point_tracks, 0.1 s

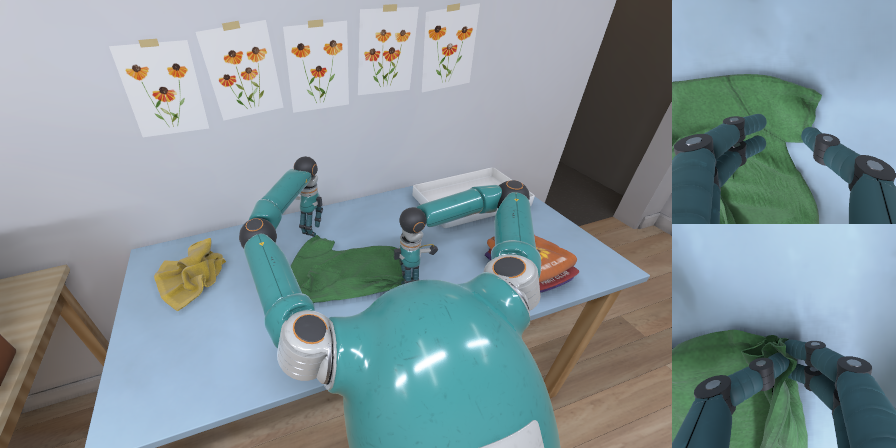R 222 175 1109, 5 79 61, 16 60 -79, 0, tips 0 -4 140, 12 8 144, -12 7 144. L -77 13 1233, 7 79 61, 42 -58 70, 33, tips 0 25 145, 12 -24 146, -12 -25 147. Base. Camera 843, -6 -80 -60
0: (408.6, 250.5, 1.035)
1: (404.7, 276.7, 1.117)
2: (406.7, 281.3, 1.101)
3: (0.000, -0.004, 0.140)
4: (0.012, 0.008, 0.144)
5: (-0.012, 0.007, 0.144)
10: (308.9, 198.0, 1.160)
11: (316.3, 222.4, 1.251)
12: (309.3, 231.2, 1.215)
13: (0.000, 0.025, 0.145)
14: (0.012, -0.024, 0.146)
15: (-0.012, -0.025, 0.147)
base: (0.000, 0.000, 0.000)

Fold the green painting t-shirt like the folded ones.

0: (409.3, 248.8, 1.031)
1: (405.4, 275.2, 1.112)
2: (407.4, 279.8, 1.096)
3: (0.000, 0.017, 0.127)
4: (0.012, -0.013, 0.133)
5: (-0.012, -0.013, 0.134)
13: (0.000, 0.026, 0.146)
14: (0.012, -0.025, 0.146)
15: (-0.012, -0.024, 0.147)
